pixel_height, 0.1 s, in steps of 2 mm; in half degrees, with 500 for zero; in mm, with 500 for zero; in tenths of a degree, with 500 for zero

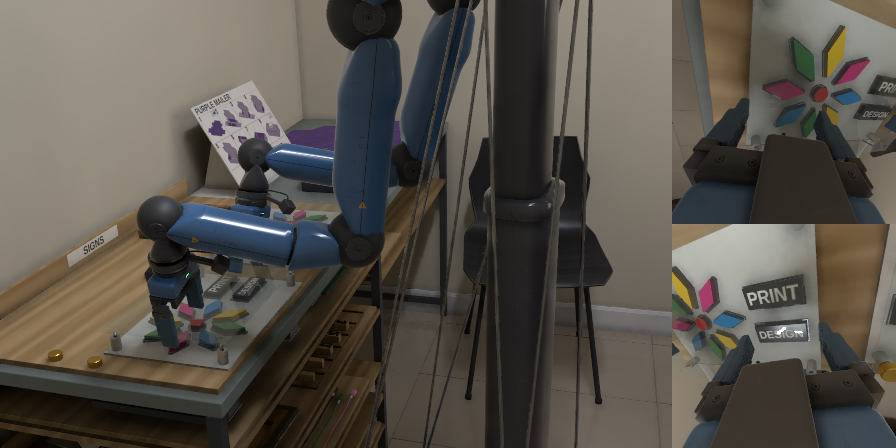R -221 641 1515, -16 96 -21, 31 25 92, 94. L -307 638 1258, 0 96 27, 30 -25 92, 94. Base. Camera 1533, -2 35 94, 100 5 0

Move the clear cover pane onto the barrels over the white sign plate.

R244265444497500501500 L185321445503501499500 B500500500
